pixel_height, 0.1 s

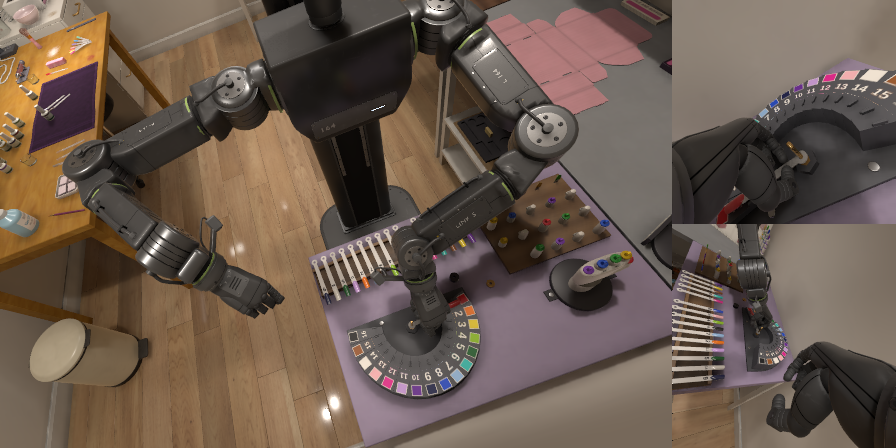R -257 595 190, 0 100 0, 91 0 -41, 10, tips 15 23 91, 15 56 91, 5 37 62, -8 34 55, -18 32 50. L 28 784 173, -14 99 -5, -45 -2 89, 0, tips 15 -29 90, 15 -47 92, 6 -37 59, -8 -35 52, -18 -33 47. Base. Camera 809, -18 86 48, 98 20 0

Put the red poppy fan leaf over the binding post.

R266296214500500500501t500500500i500500500m499500500r500500500l500500500 L420321020500500500500t500497499i500503499m500500500r500500500l500500500 B500500500
